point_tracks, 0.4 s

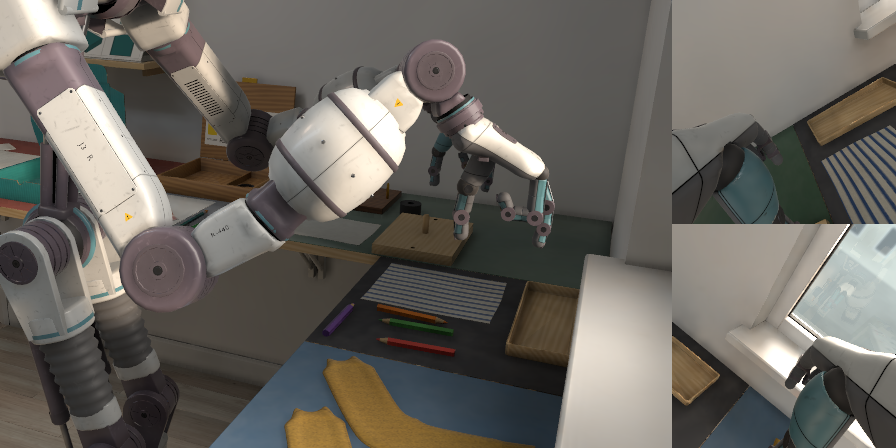R 239 11 1041, -2 95 32, 98 9 -20, 61, tips 22 -1 153, 22 108 154, 8 54 93. L 273 -93 1579, -3 94 33, -96 -13 26, 61, tips 22 1 153, 22 -108 154, 8 -54 93. Base. Camera 622, 3 -94 -33
0: (510.9, 148.6, 1.002)
1: (473.4, 228.3, 1.049)
2: (531.6, 233.7, 1.033)
3: (0.022, -0.001, 0.153)
4: (0.022, 0.108, 0.154)
5: (0.008, 0.054, 0.093)
10: (466.4, 125.3, 1.539)
11: (442.5, 177.9, 1.590)
12: (480.2, 182.1, 1.569)
13: (0.022, 0.001, 0.153)
14: (0.022, -0.108, 0.154)
15: (0.008, -0.054, 0.093)
base: (0.000, 0.000, 0.000)

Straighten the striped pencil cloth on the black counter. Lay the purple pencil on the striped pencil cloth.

0: (466.9, 172.1, 1.069)
1: (440.7, 246.1, 1.115)
2: (479.2, 250.8, 1.101)
3: (0.022, 0.016, 0.147)
4: (0.024, 0.091, 0.135)
10: (455.4, 140.2, 1.525)
11: (437.6, 193.2, 1.575)
12: (464.1, 197.1, 1.553)
13: (0.022, -0.016, 0.147)
14: (0.024, -0.091, 0.135)
